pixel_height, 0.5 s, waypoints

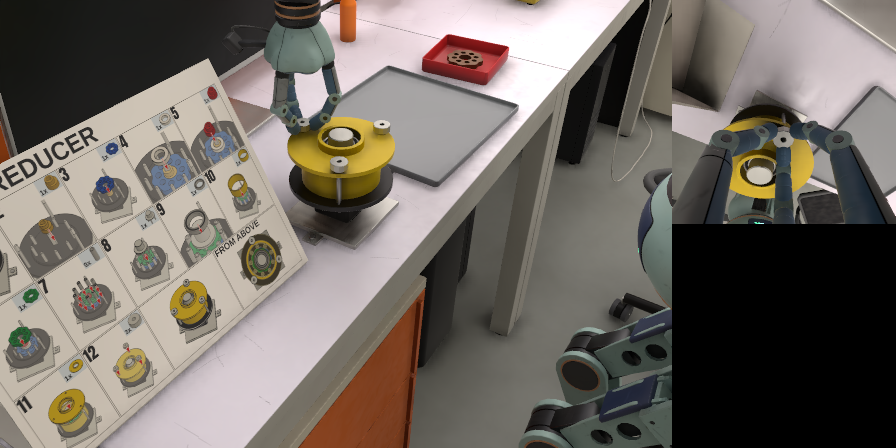R -50 517 908, 0 100 0, 56 0 83, 18, tips 0 -17 146, 14 8 146, -16 8 146. Base. Camera 657, 0 61 79, 100 0 0

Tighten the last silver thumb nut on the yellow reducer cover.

R302118140500604500486t500511495i483494491m516490491 B500500500
